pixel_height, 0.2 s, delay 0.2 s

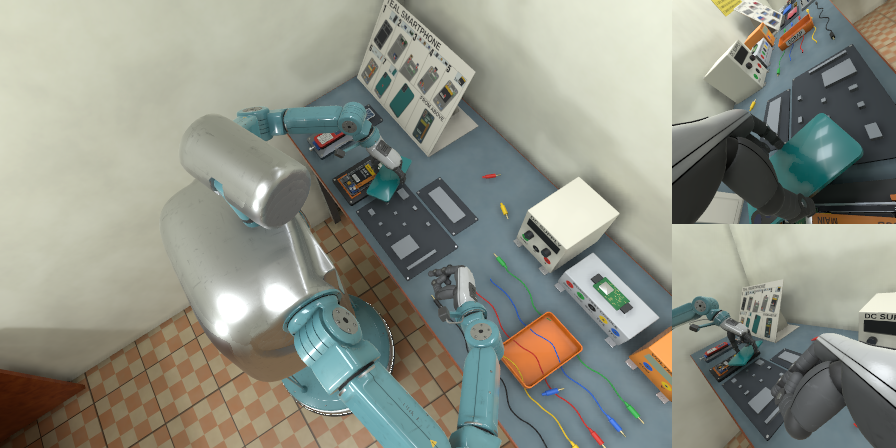R 46 1057 371, -69 57 45, 55 0 83, 0, tips 21 45 81, 17 48 125, 6 43 74. L -46 1168 727, 0 100 0, -86 0 51, 48, tips 15 -4 125, 15 -88 124, 7 -44 63. Base. Camera 1224, -16 88 44, 98 17 0

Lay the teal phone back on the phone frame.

R432274167t500501500i500500500m500500499 L374170049500535500485t501485500i501514499m500500500 B500500500
